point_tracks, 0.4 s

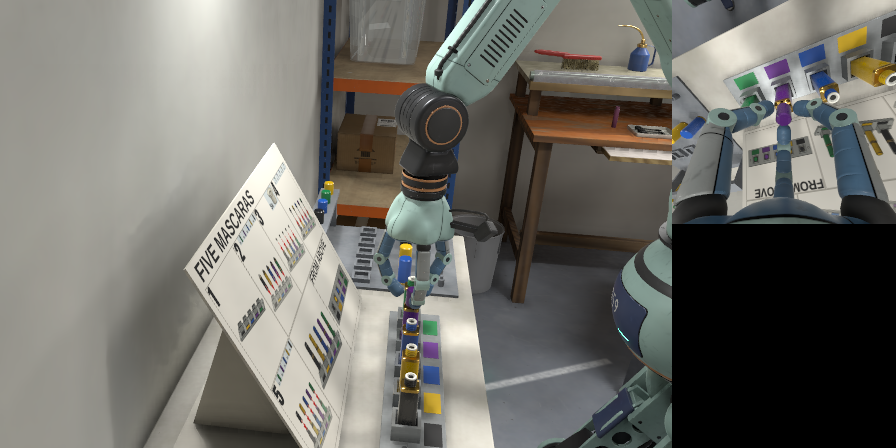R 108 95 927, -4 91 41, -84 19 -51, 27, tips 0 -22 147, 18 10 146, -19 11 146. Base. Camera 559, 4 -91 -41
0: (419.8, 212.1, 0.878)
1: (424.3, 285.9, 0.939)
2: (398.7, 294.0, 0.915)
3: (0.000, -0.022, 0.147)
4: (0.018, 0.010, 0.146)
5: (-0.019, 0.011, 0.146)
base: (0.000, 0.000, 0.000)

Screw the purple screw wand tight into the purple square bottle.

0: (419.8, 212.0, 0.878)
1: (412.6, 283.5, 0.944)
2: (410.8, 296.6, 0.910)
3: (0.000, -0.016, 0.147)
4: (0.014, 0.008, 0.147)
5: (-0.015, 0.009, 0.147)
